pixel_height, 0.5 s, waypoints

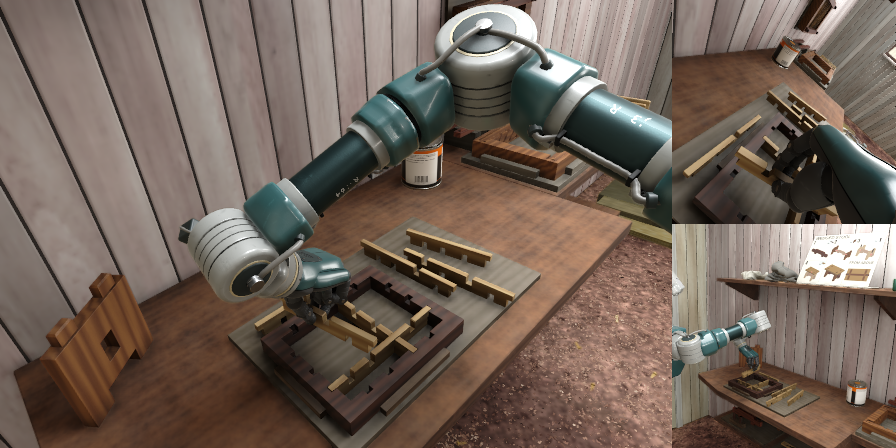R -71 445 459, 1 100 8, 61 -7 79, 5, tips 14 37 125, 24 57 126, 7 57 125, -10 43 56, -22 42 51. Base. Camera 544, -5 55 83, 100 9 0

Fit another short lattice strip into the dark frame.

R315331079499521500495t501513496i499493497m499494497r500499500l500500500 B500500500
